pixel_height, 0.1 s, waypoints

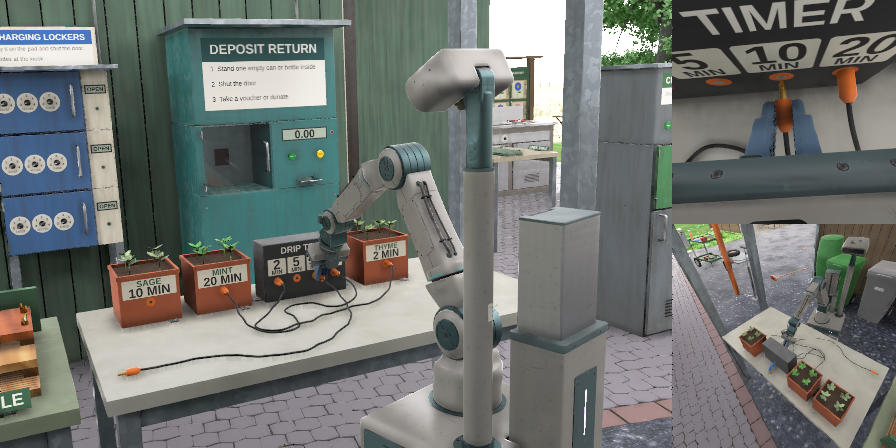R -62 533 1899, -24 82 52, 90 0 43, 14. Base. Camera 602, -1 20 98, 100 4 0

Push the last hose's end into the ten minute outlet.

R319273070500501500493 B500500500
